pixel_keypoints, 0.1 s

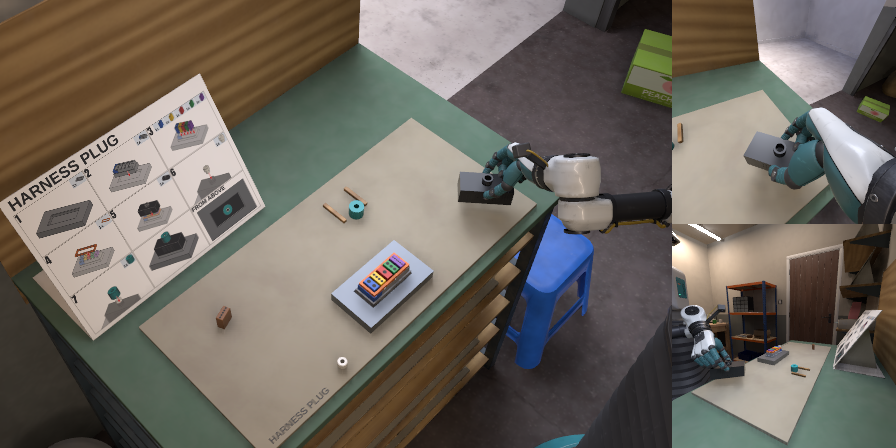R 296 -82 1513, -55 46 70, 8 -80 59, 26, tips 15 17 124, 16 73 125, 6 44 72, -10 40 64, -21 39 58. Base. Camera 1247, 1 -60 -80

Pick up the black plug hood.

R685382476642446477639427471t503532491i504470490m500500497r500500497l501500498 B500500500
